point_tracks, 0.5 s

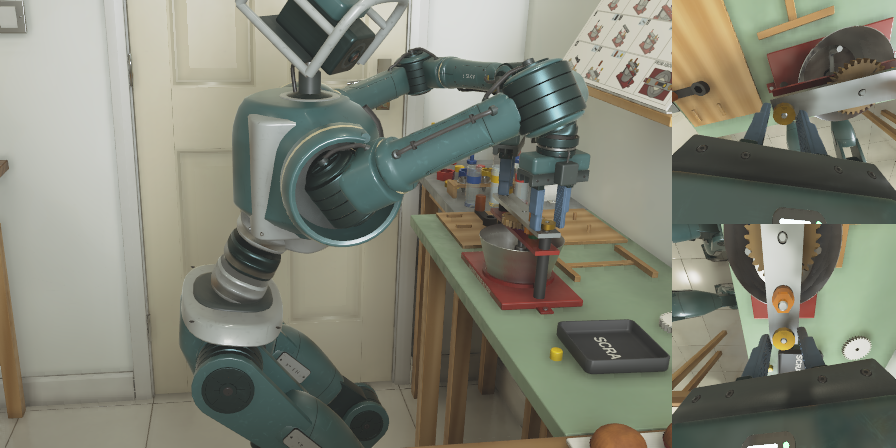R 362 -4 1316, -2 94 34, 94 -10 33, 37. L 333 -75 1512, -2 94 33, -34 30 -89, 37. Base. Camera 579, 1 -94 -33
0: (554.4, 152.4, 1.276)
1: (532.2, 222.2, 1.307)
2: (560.5, 218.9, 1.326)
10: (510.1, 124.4, 1.473)
11: (502.5, 188.4, 1.487)
12: (506.6, 180.9, 1.538)
base: (0.000, 0.000, 0.000)

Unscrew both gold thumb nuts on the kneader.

0: (554.3, 152.0, 1.275)
1: (540.8, 220.3, 1.315)
2: (552.0, 220.0, 1.317)
10: (510.0, 124.2, 1.473)
11: (502.6, 185.6, 1.504)
12: (506.3, 183.3, 1.520)
